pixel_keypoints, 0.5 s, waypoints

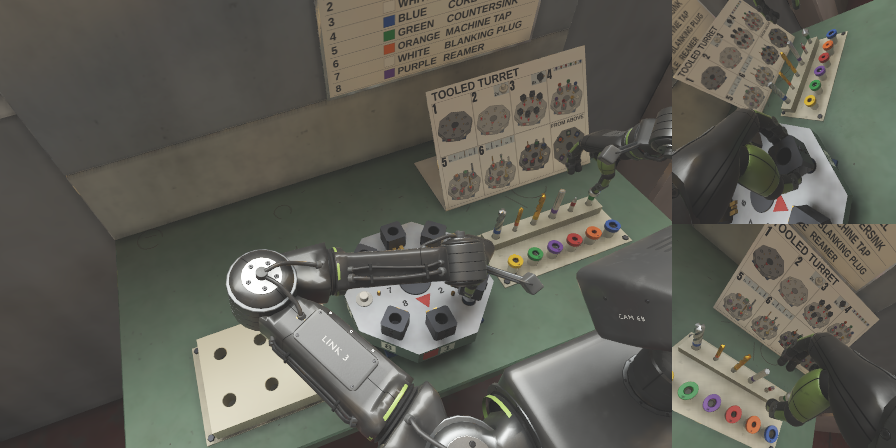R 510 -95 952, 10 63 77, -34 -71 62, 48, tips 15 15 124, 24 78 125, 6 78 125, -10 40 66, -22 39 59. L 262 106 890, 9 62 78, -43 73 -54, 40, tips 16 -18 124, 24 -74 126, 6 -74 125, -10 -43 56, -22 -41 51. Base. Camera 929, -10 -62 -78

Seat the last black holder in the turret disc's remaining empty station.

R767361500758446500736414500t500500500i500500500m500500500r500500500l501500500 L644537521631604523637576514t502471492i498514496m500513496r500501500l500500500 B500500500
